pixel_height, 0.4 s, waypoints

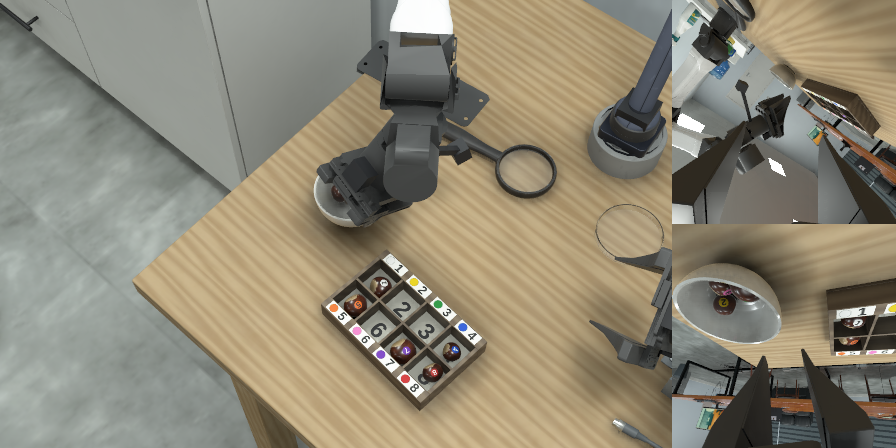R -12 1010 618, -53 83 -17, 56 19 -81, 35. L 275 976 475, -79 27 55, -39 48 -79, 75. Camera 1093, -4 86 51, 100 4 0

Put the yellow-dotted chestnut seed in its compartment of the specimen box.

R348179073511535502500 L611293117
